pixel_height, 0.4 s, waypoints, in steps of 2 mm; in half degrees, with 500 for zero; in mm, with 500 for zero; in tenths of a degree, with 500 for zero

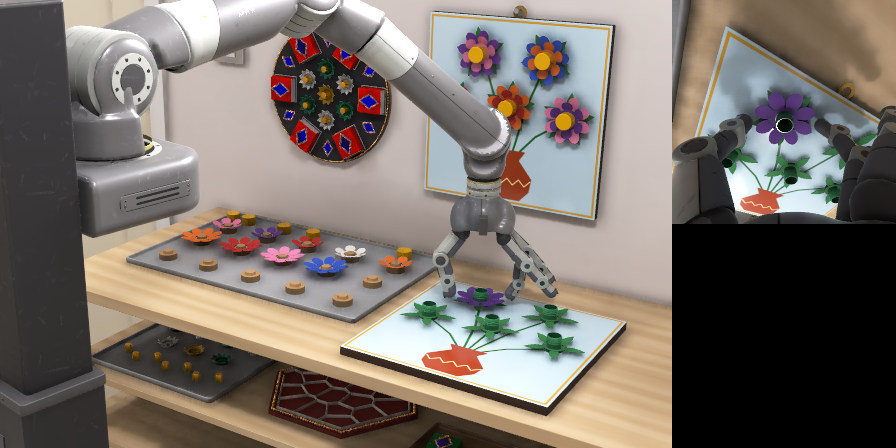R 264 679 1649, 2 100 -1, 99 -2 -13, 86, tips 0 -56 176, 30 122 159, 0 53 178, -30 122 160. Base. Camera 1527, 0 32 95, 100 -1 0

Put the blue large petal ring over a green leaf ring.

R480279430500500500501t500499500i500502498m500500500r500503497 B500500500
